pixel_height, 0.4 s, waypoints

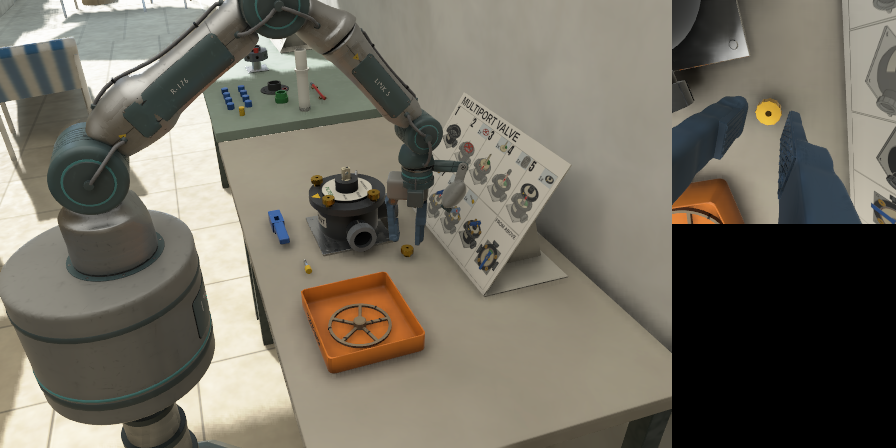R 137 699 1056, 0 100 0, 98 0 -19, 34. Base. Camera 749, -3 53 85, 100 5 0

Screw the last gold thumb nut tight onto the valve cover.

R412249016 B500500500
